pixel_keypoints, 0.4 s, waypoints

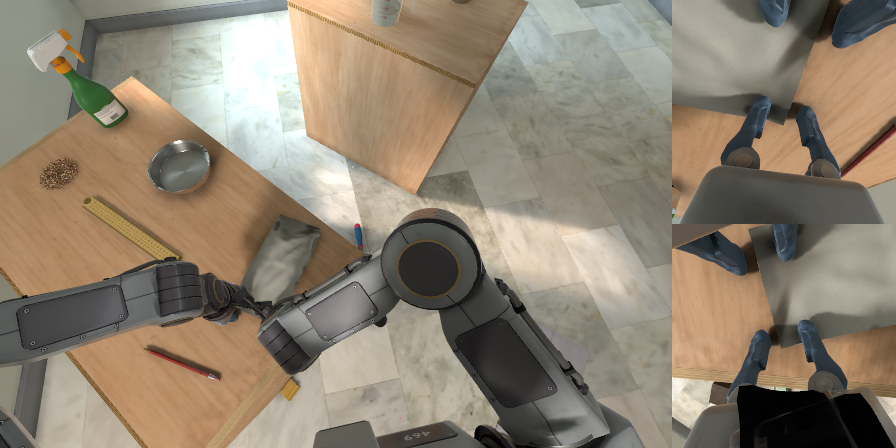R -133 202 594, -34 19 92, 39 -86 32, 31. L -212 174 606, 1 35 94, -39 86 -32, 30. Base. Camera 1504, 0 -36 -93

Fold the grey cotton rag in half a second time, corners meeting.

R446656510434651516439636499 L380612509399628515403615499 B500500500
